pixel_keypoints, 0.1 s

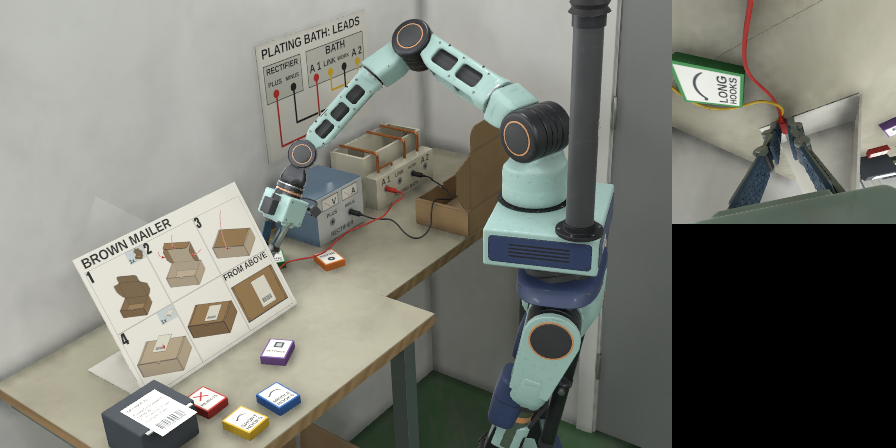R -174 103 2015, -35 93 6, 65 29 -70, 13. Base. Camera 993, -8 -90 -43

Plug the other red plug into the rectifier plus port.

R445476494422546493428550497 B500500500
